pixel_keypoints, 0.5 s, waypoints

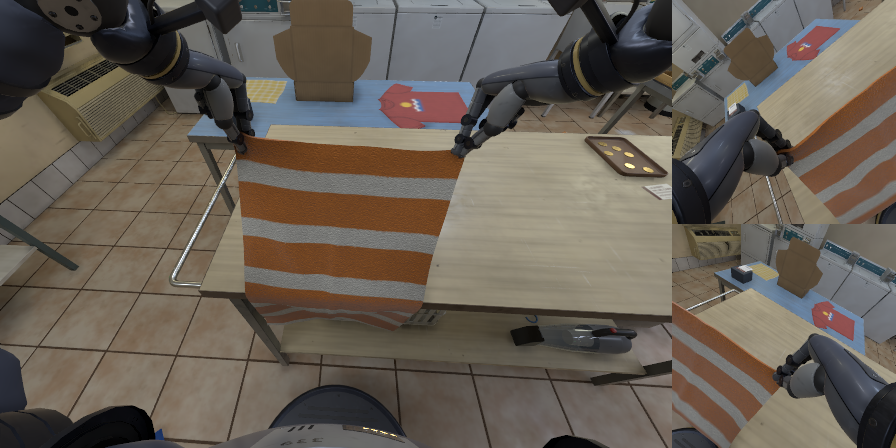R 186 -114 372, -30 64 71, -12 -76 64, 0, tips 13 43 124, 22 43 123, 6 50 127, -10 43 56, -22 42 51. L -140 -127 384, 9 65 76, -19 76 -63, 0, tips 13 -37 125, 22 -48 125, 6 -49 126, -10 -43 56, -22 -42 51. Base. Head 3 50. Camera 1336, 0 -64 -77

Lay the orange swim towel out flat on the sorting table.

R694253497627392496621378503t506526487i497491496m499484490r500500500l500500500 L369236492405380496411368496t505468485i497514493m499515491r500500500l501501501 B587500500
